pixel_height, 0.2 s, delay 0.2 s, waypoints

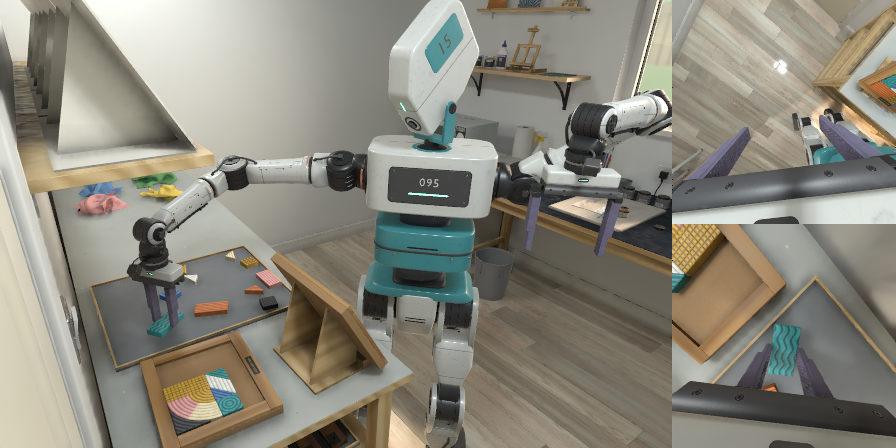R -453 732 1004, 0 100 0, -94 0 34, 46. L 475 422 837, 0 100 0, -98 0 19, 128. Base. Camera 804, 0 41 91, 100 -1 0

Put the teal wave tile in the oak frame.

R165323072500538500490 L562245382 B500500500
